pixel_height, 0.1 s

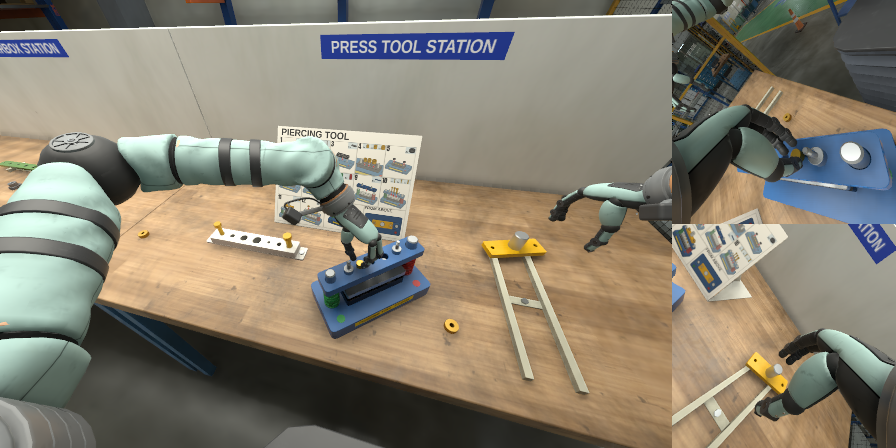R 404 298 292, 0 100 0, -2 0 100, 61, tips 12 3 104, 20 76 106, 5 76 106. L 36 368 294, 0 100 -1, -89 0 45, 12, tips 13 -26 104, 21 -51 105, 5 -50 105. Base. Camera 519, -2 68 73, 100 3 0

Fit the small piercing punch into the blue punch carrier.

R573229221500500500499t500499500i500500500m500500500 L359257153501500500488t503469486i496517493m500515492 B500500500
